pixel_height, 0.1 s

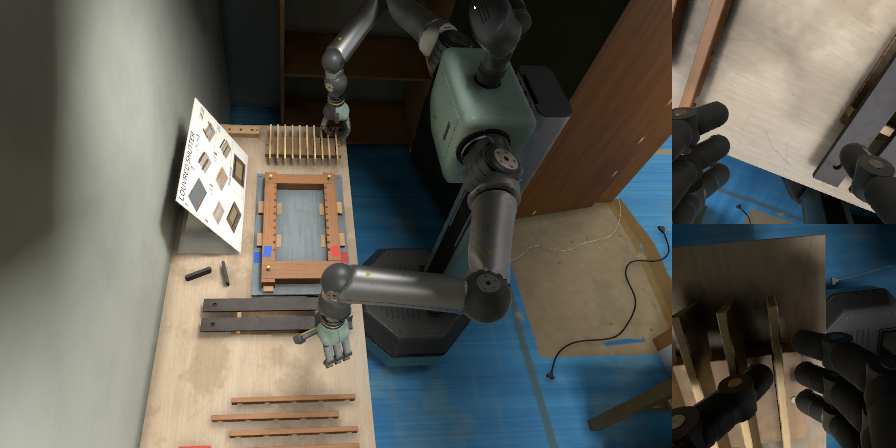R 111 1246 1333, 10 100 1, 99 -10 5, 13, tips 0 -17 145, 23 14 146, 0 15 147, -23 14 147. L 80 1153 471, 0 100 1, -42 0 91, 72, tips 0 46 145, 23 -44 147, 0 -44 146, -23 -44 147. Base. Camera 1289, 7 81 59, 100 -9 0

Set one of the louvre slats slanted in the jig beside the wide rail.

R335133039500500500492t500505500i500496500m500495500r500495500 L327342136500500500499t500500500i500499500m500500500r500499500 B500500500
